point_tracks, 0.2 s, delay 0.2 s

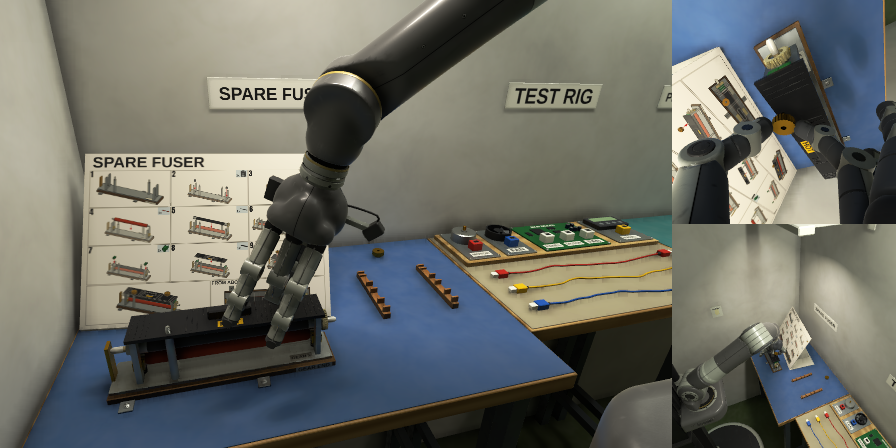R -77 89 593, -33 84 44, -25 37 -89, 23, tips 0 -25 175, 30 106 170, 0 22 178, -30 107 170. Camera 440, 3 -92 -39
0: (307.0, 214.4, 0.540)
1: (288.3, 275.5, 0.613)
2: (277.7, 290.2, 0.574)
3: (0.000, -0.025, 0.175)
4: (0.030, 0.106, 0.170)
5: (0.000, 0.022, 0.178)
6: (-0.030, 0.107, 0.170)

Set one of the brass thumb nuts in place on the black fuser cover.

0: (307.5, 216.6, 0.542)
1: (287.0, 279.7, 0.607)
2: (280.1, 289.3, 0.582)
3: (0.000, -0.023, 0.175)
4: (0.030, 0.107, 0.170)
5: (0.000, 0.018, 0.177)
6: (-0.030, 0.106, 0.170)
